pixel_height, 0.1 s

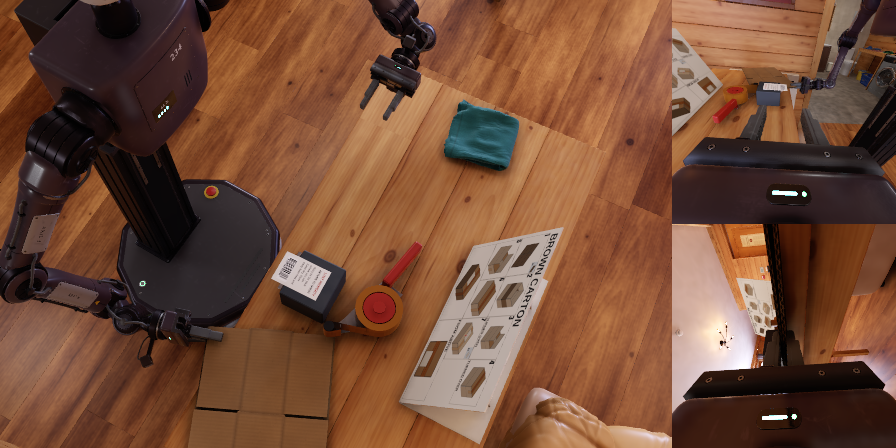R -264 1620 466, 98 0 -21, 0 100 0, 7. L 95 1417 949, -50 15 -85, -86 0 51, 49. Base. Camera 1624, 0 91 42, 100 0 0

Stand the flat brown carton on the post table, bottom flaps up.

R217336004500501500498 L374108208 B500500500
